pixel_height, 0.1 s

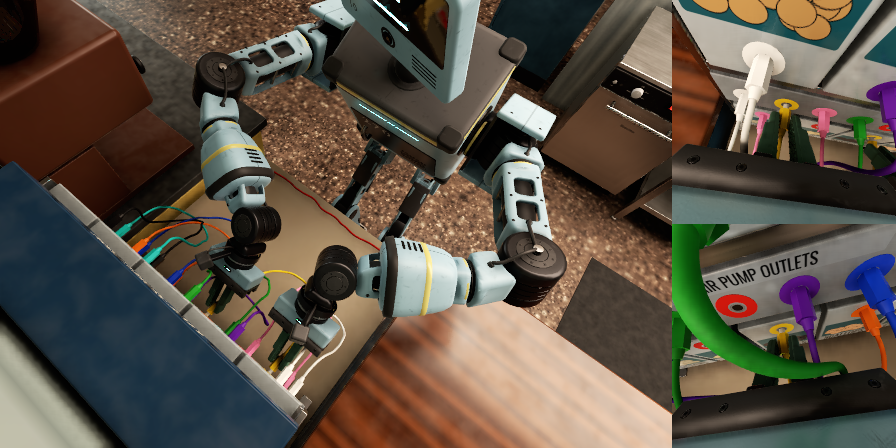R -199 776 194, -44 71 -54, -78 0 63, 14. L -54 711 79, -44 70 -56, -78 0 62, 14. Base. Camera 899, 6 89 45, 100 -7 0

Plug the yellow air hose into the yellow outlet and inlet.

R207308120498500501486 L273367185498500501486 B500500500
